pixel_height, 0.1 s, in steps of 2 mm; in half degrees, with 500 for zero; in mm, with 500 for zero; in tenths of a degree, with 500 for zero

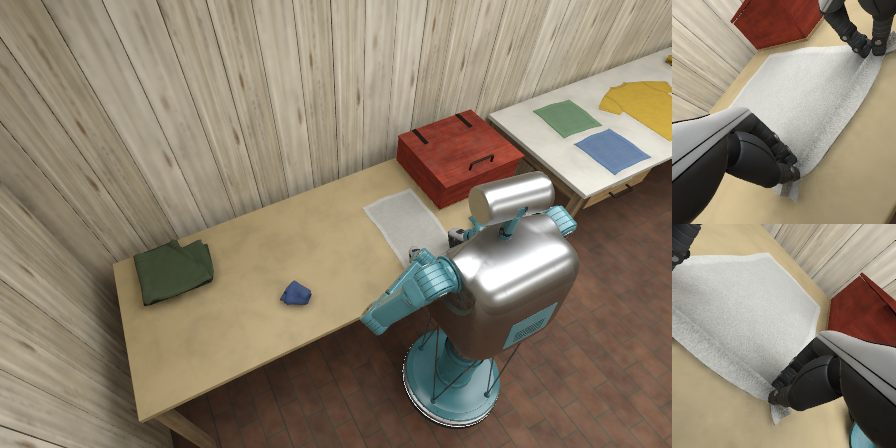R 453 1478 1022, 1 100 -1, -43 1 90, 0, tips 13 37 126, 18 51 126, 4 51 125. L 278 1477 936, 0 100 -1, 16 -1 -99, 0, tips 14 -36 126, 19 -52 126, 5 -49 125. Base. Camera 2299, -3 78 62, 100 4 0

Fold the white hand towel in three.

R452244417497500499500t503524491i502486494m501493496 L413262416496500500500t504476491i500514494m500507496 B500500500
